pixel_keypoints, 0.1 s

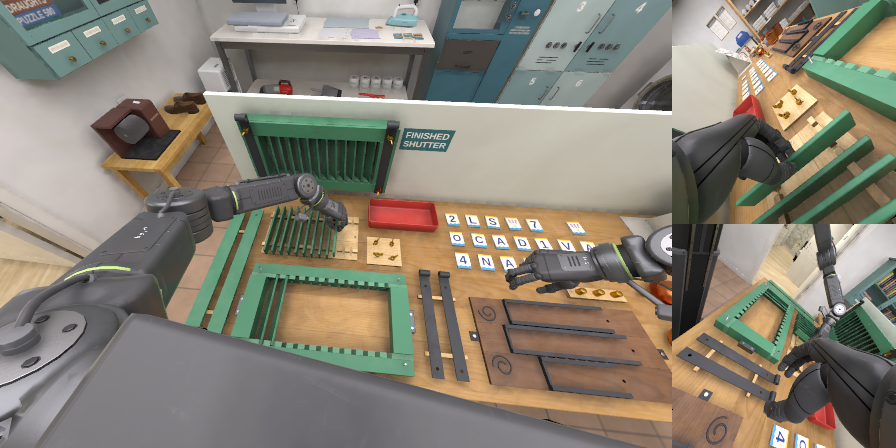R 398 130 466, 0 57 82, -97 -21 15, 40, tips 13 13 104, 20 66 105, 5 66 105, -8 34 56, -18 33 50. L 2 12 752, 1 57 82, -100 -6 6, 3, tips 13 -31 104, 20 -46 105, 6 -47 105, -8 -34 51, -17 -33 46. Base. Camera 689, 0 -57 -82

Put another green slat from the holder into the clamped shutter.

R740554499707598499671586501t500500500i500500500m500500500r500500500l500500500 L498471429494507437498508439t501488496i499506498m499506497r500500499l500500499 B500500500
